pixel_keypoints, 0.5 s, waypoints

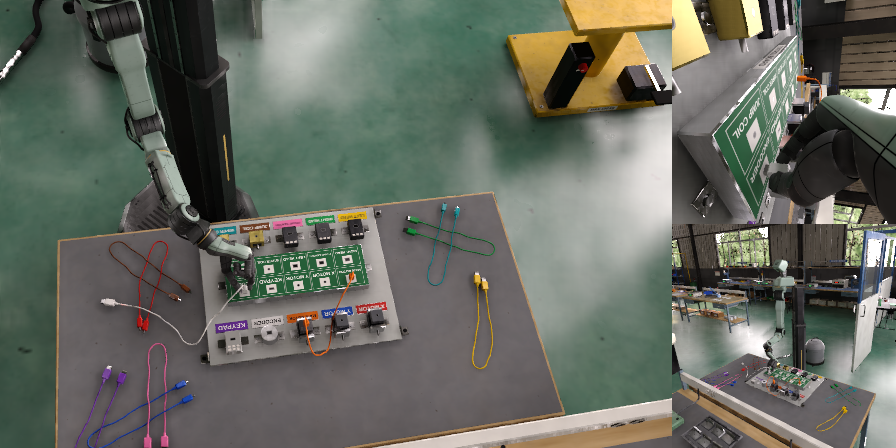R -270 179 2039, 16 96 25, 98 -18 9, 2, tips 19 42 149, 21 73 151, 9 54 76, -14 52 67. Base. Camera 2754, 8 -48 -87

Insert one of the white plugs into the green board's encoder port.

R399533503404592503409591503t504517495i503481493m500500500r500500500 B500500500
